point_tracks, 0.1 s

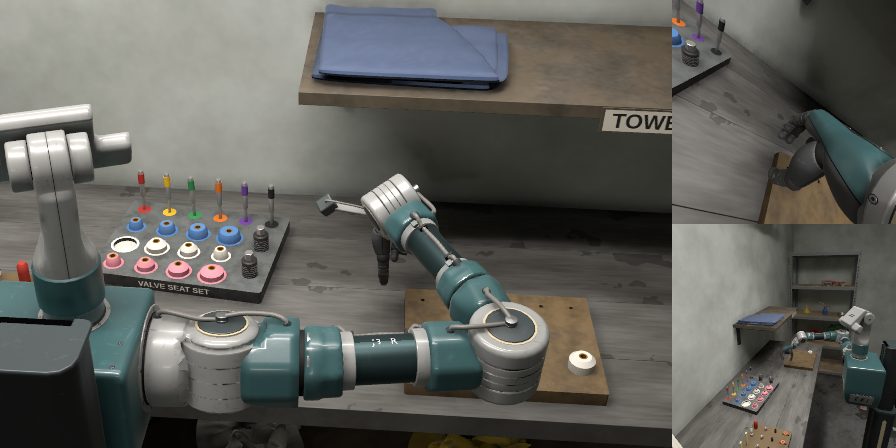R 84 68 1618, -1 81 59, 18 -58 80, 47, tips 15 16 124, 24 78 126, 6 78 125, -10 40 66, -21 39 59. Base. Camera 1058, 2 -83 -56
0: (388.7, 204.8, 1.548)
1: (382.7, 276.8, 1.592)
2: (388.4, 252.1, 1.645)
3: (0.015, 0.016, 0.124)
4: (0.024, 0.078, 0.126)
5: (0.006, 0.078, 0.125)
6: (-0.010, 0.040, 0.066)
7: (-0.021, 0.039, 0.059)
base: (0.000, 0.000, 0.000)

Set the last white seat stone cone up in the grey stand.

0: (423.0, 215.1, 1.527)
1: (414.8, 287.6, 1.571)
2: (421.9, 262.6, 1.624)
3: (0.015, 0.015, 0.124)
